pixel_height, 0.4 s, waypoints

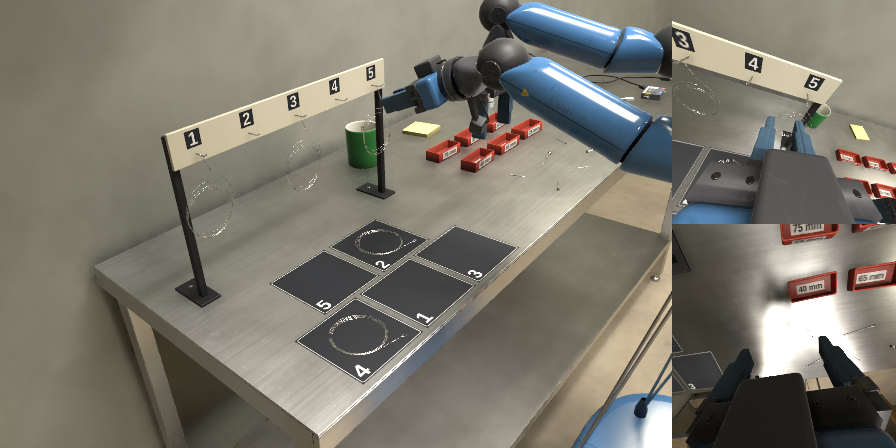R 296 421 1118, 0 100 0, 67 0 74, 94. L 84 310 978, -65 40 64, 66 -12 74, 26. Base. Camera 553, -4 49 87, 100 7 0

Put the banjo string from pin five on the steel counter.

R491124132 L395091246504500501500 B500500500
